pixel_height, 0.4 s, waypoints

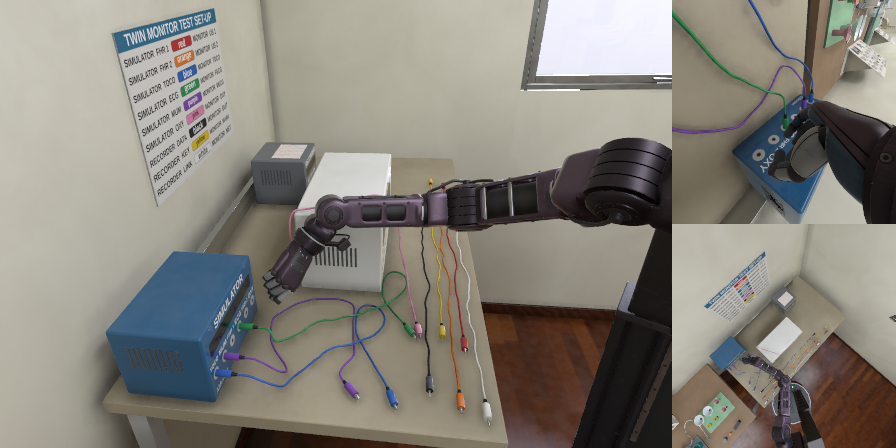R -153 571 751, -70 64 32, -15 31 -94, 10, tips 14 23 90, 15 55 91, 5 37 62, -8 34 55, -18 33 50. Base. Camera 666, -2 49 87, 100 4 0

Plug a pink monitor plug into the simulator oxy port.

R278239201482512506501t500499500i500502501m500500501r500500501l501500499 B500500500
